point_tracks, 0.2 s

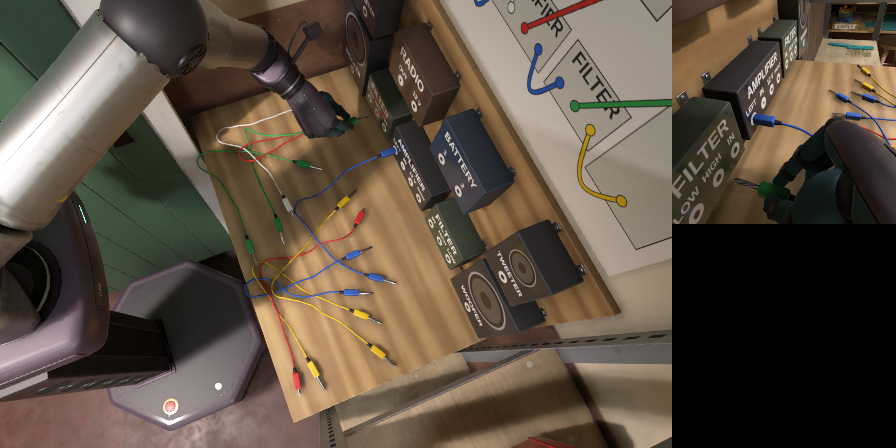R 23 -214 885, 56 2 83, 36 89 -27, 2, tips 17 33 124, 16 57 126, 7 45 63, -10 43 56, -22 42 51. Base. Camera 892, 4 -30 -95
0: (311.0, 106.6, 0.786)
1: (343.9, 116.5, 0.888)
2: (347.8, 125.3, 0.882)
3: (0.017, 0.033, 0.124)
4: (0.016, 0.057, 0.126)
5: (0.007, 0.045, 0.063)
6: (-0.010, 0.043, 0.056)
7: (-0.022, 0.042, 0.051)
base: (0.000, 0.000, 0.000)

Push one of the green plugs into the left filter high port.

0: (314.7, 105.9, 0.786)
1: (347.0, 115.8, 0.889)
2: (350.7, 123.8, 0.883)
3: (0.017, 0.043, 0.121)
4: (0.018, 0.046, 0.123)
6: (-0.011, 0.043, 0.055)
